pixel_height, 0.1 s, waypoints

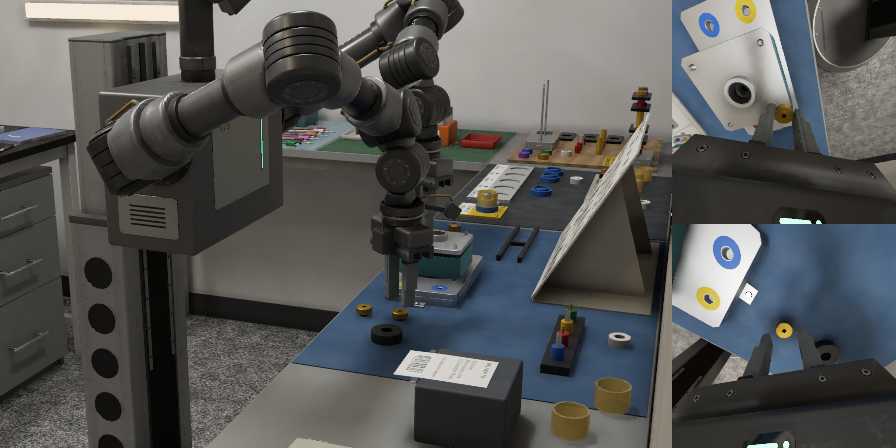R 101 523 1418, 0 100 0, 50 0 -87, 35. L 153 466 1646, 0 100 0, -64 0 77, 25. Base. Camera 566, 0 28 96, 100 0 0

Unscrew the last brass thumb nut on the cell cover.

R400294042500500501500 L420220099500481499490 B500500499
